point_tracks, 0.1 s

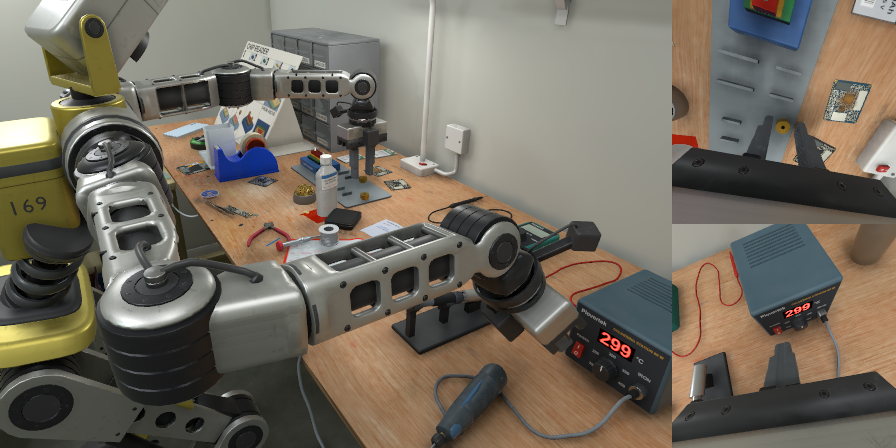R 265 136 581, 62 58 54, 33 43 -84, 0. L 63 -127 1185, 2 89 46, 85 -25 46, 31. Base. Camera 460, -2 -89 -46
0: (515.2, 286.6, 0.516)
1: (551.4, 332.4, 0.589)
2: (563.5, 342.9, 0.572)
10: (361.4, 122.0, 1.130)
11: (369.7, 168.5, 1.197)
12: (352.2, 172.8, 1.173)
base: (0.000, 0.000, 0.000)

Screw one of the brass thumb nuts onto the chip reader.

10: (361.4, 124.1, 1.132)
11: (369.7, 170.3, 1.199)
12: (352.2, 174.7, 1.176)
